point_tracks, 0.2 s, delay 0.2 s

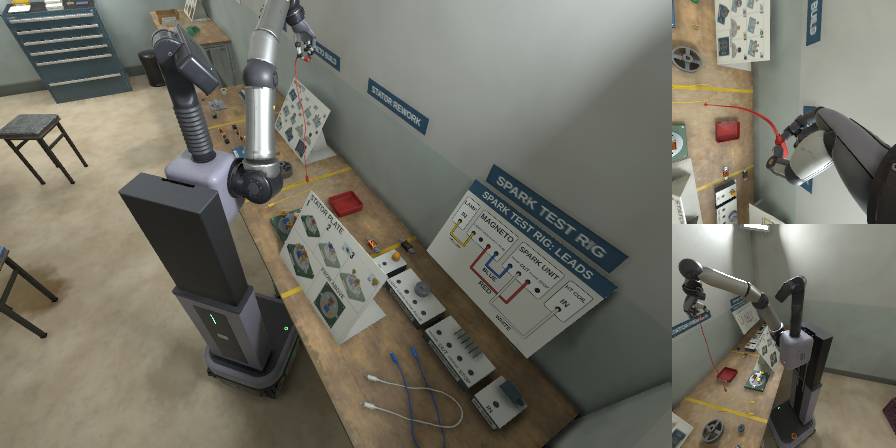R -98 -534 1035, 10 94 33, 48 -34 81, 3, tips 16 27 90, 16 48 91, 5 37 53, -9 36 47. Base. Camera 986, 3 -68 -73
0: (300.0, 17.9, 0.995)
1: (303.0, 59.8, 1.026)
2: (306.9, 60.4, 1.044)
3: (0.016, 0.027, 0.090)
4: (0.016, 0.048, 0.091)
5: (0.005, 0.037, 0.053)
6: (-0.009, 0.036, 0.047)
base: (0.000, 0.000, 0.000)

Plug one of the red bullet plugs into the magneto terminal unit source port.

0: (300.0, 17.8, 0.995)
1: (303.2, 59.8, 1.027)
2: (306.7, 60.3, 1.043)
3: (0.016, 0.034, 0.087)
4: (0.017, 0.041, 0.088)
5: (0.005, 0.038, 0.053)
